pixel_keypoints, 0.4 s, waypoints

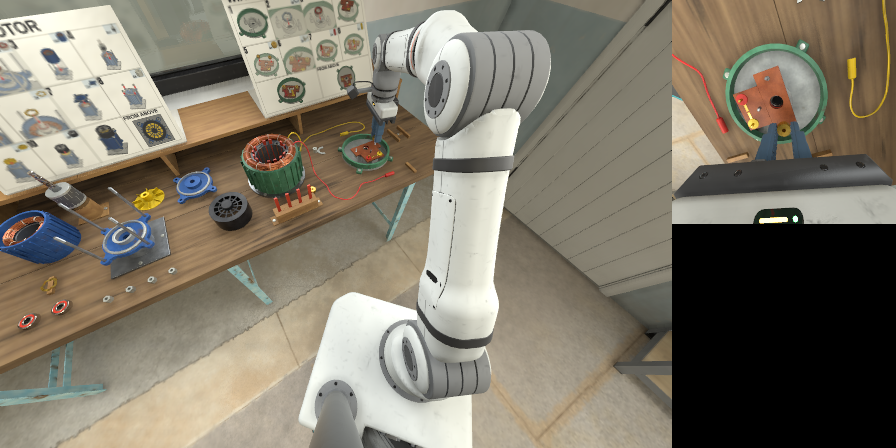R 129 -282 715, 1 54 84, -26 -81 52, 18. Camera 1316, 0 -54 -84

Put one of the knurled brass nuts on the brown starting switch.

R545315516540374520538368507
